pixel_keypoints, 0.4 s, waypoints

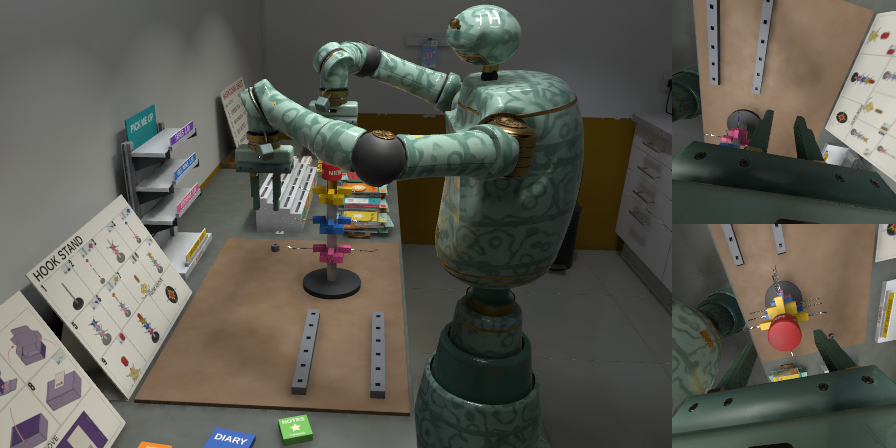R -7 -168 1427, -1 92 38, -100 -3 6, 80. L -144 -42 1247, -1 93 37, -100 -3 6, 30. Base. Camera 1549, 0 -92 -38

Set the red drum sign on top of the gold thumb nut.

R510284518529359517488359517 L428385500 B500500500
